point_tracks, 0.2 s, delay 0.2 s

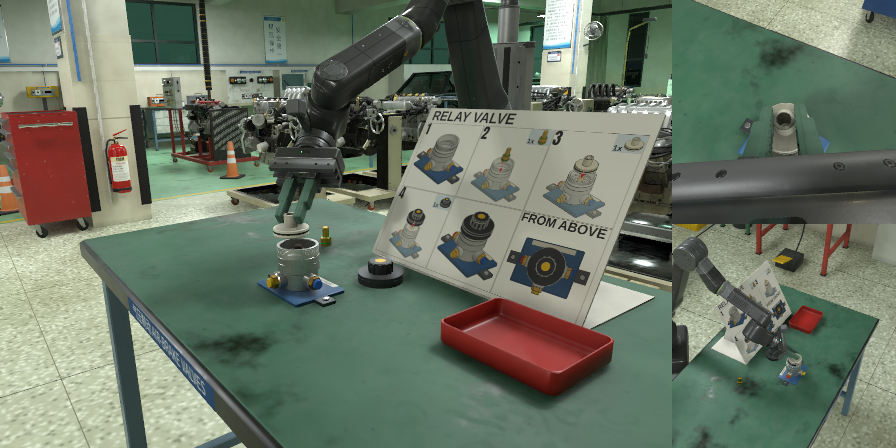R -70 -15 795, -24 80 -54, -94 -6 33, 20. Camera 1111, -3 -97 -26
0: (310.5, 155.5, 0.860)
1: (301.4, 213.7, 0.788)
2: (277.8, 212.3, 0.802)

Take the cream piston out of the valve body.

0: (266.0, 165.2, 0.864)
1: (243.1, 223.2, 0.797)
2: (232.2, 222.1, 0.805)
